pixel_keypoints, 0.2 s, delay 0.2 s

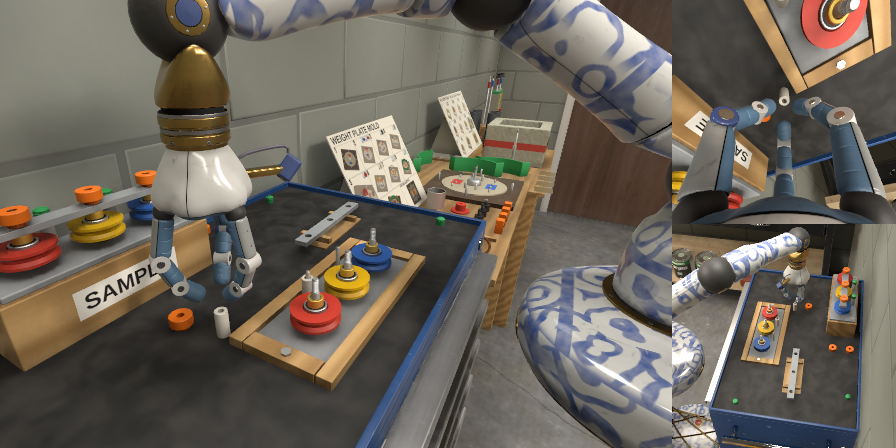R -127 63 411, -1 91 41, 0 41 -91, 23, tips 0 -19 147, 17 10 147, -17 10 146. Base. Camera 295, 1 -91 -41

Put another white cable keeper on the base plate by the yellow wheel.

R368455523388593524376631516t500498500i502501500m498501500 B500500500
